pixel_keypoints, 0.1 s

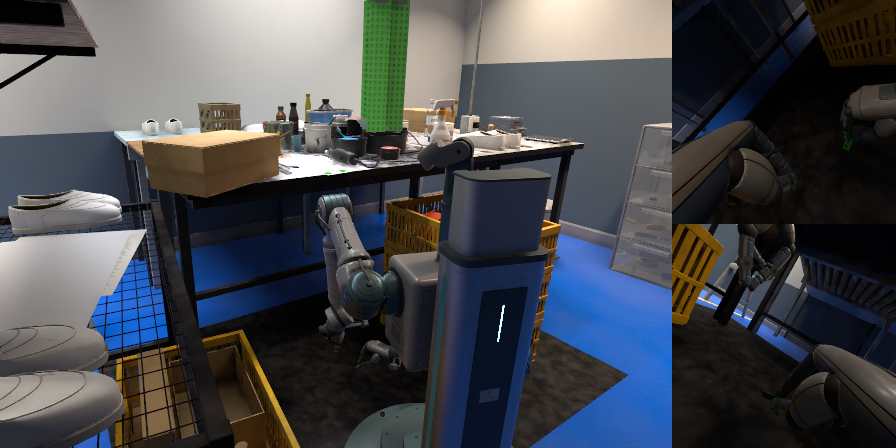R 97 521 1572, -52 74 43, -63 -67 39, 0, tips 16 43 123, 18 53 120, 7 33 72, -8 28 64, -17 31 56. L -2 435 1464, -1 95 32, 24 31 -92, 0, tips 17 -43 122, 17 -55 120, 6 -35 81, -8 -30 71, -17 -31 63. Camera 1083, 1 -95 -32

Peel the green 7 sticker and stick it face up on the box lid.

R546676495530709496525699498t502514494i501489496m501500498r500500499l500500501 L499639499499687500498682500t499496499i501503499m500501498r500500499l501500501
